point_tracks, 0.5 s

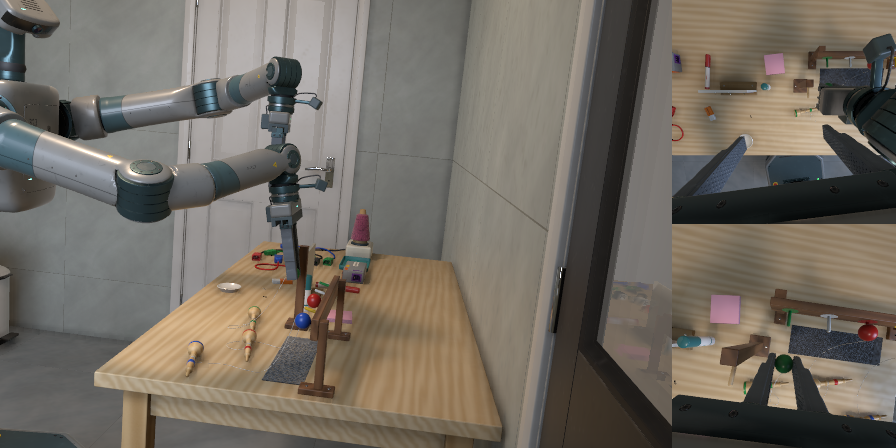R -97 111 1462, 10 99 14, -12 15 -98, 28. L -148 -108 1571, -9 98 16, 3 16 -99, 128. Camera 1258, 9 -98 -16
0: (286.9, 220.0, 1.445)
1: (294.5, 269.3, 1.486)
2: (290.6, 274.1, 1.439)
10: (278.6, 130.1, 1.551)
11: (272.8, 182.2, 1.498)
12: (276.6, 176.5, 1.644)

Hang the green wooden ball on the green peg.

0: (300.3, 223.1, 1.445)
1: (306.6, 273.0, 1.480)
2: (303.6, 276.8, 1.442)
10: (278.5, 130.0, 1.551)
11: (272.7, 182.1, 1.498)
12: (276.5, 176.4, 1.643)
